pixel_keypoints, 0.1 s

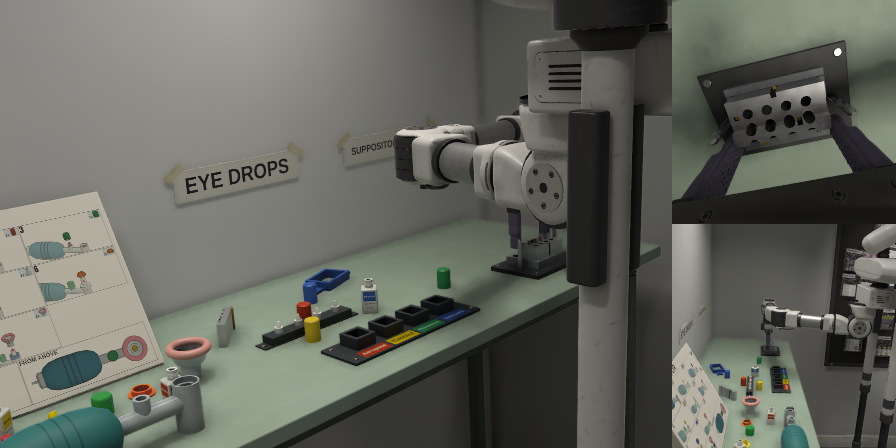R 393 27 1632, 7 97 22, -73 20 -65, 89. Base. Camera 485, -8 -97 -23

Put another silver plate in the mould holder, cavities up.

R691436501706515499678530503 B500500500
